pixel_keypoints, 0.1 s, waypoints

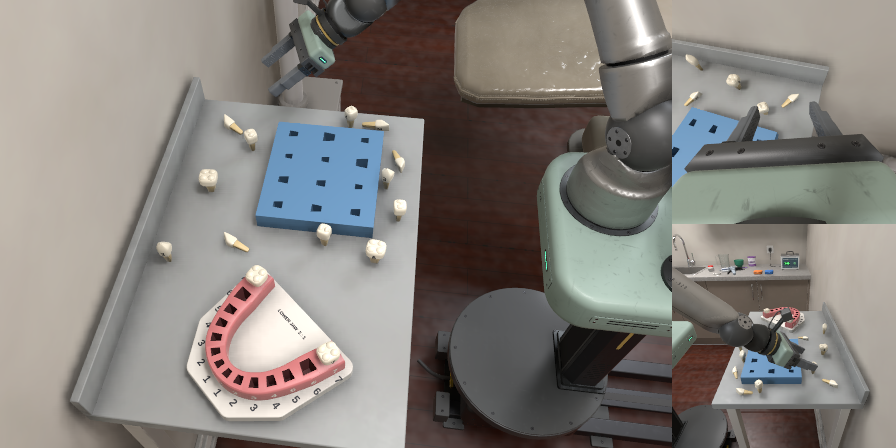R -118 -280 1131, -78 49 40, -22 -81 55, 72. Base. Camera 904, 0 -57 -82

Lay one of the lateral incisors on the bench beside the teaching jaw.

R470225546432310525415269524 B500500500
